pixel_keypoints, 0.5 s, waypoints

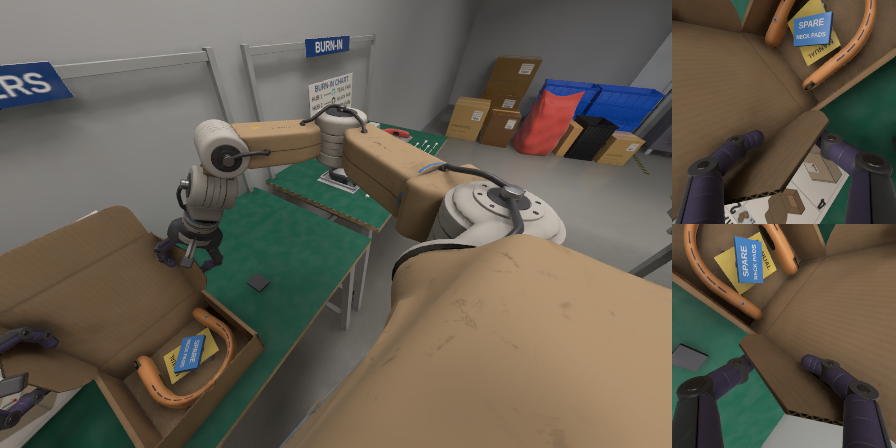R -336 92 501, -55 64 54, -83 -31 -47, 42, tips 0 -33 145, 0 26 144. L -464 224 358, -18 27 95, 19 95 -24, 48, tips 0 35 146, 0 -29 145. Base. Head -57 42. Camera 631, 0 -74 -68

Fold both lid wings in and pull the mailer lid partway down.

R363519488358569476341564502t500514498i500486499 L126762514220725523221689499t500484497i500516497 B500500500
